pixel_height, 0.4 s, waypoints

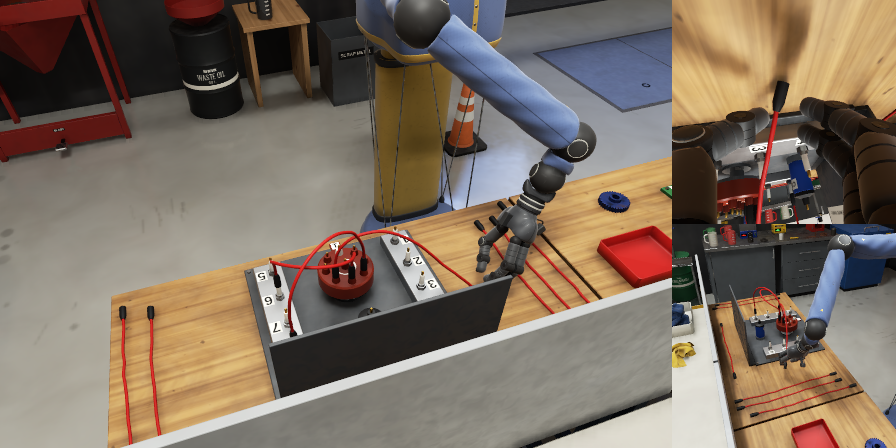R 338 926 834, -45 83 -33, 29 -22 -93, 29, tips 0 -27 176, 15 25 178, -15 25 178. Base. Camera 1003, -3 67 74, 100 4 0

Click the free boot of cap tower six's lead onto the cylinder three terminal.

R479287028510512499501t500500499i500500499 B500500500
